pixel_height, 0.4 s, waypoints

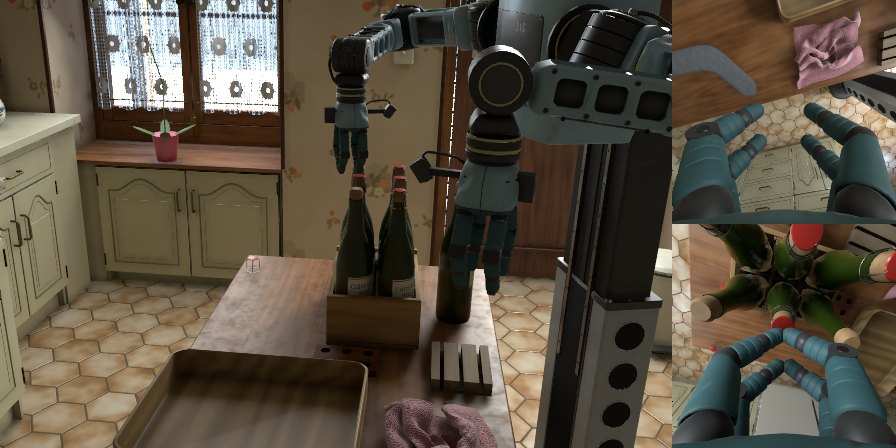R 33 383 1403, 0 100 0, 18 -1 -98, 0, tips 18 -6 129, 19 6 129, -19 6 129, -19 -6 129. L 174 331 760, 0 100 0, 40 0 92, 38, tips 19 27 131, 19 -27 131, -19 -27 131, -19 26 131. Base. Camera 724, 0 34 94, 100 -1 0

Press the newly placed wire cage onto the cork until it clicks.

R349173325500500500501t500497502i500504502m500504502r500496502 L481270393500500500501t500500500i500499500m500500500r500500500 B500500500
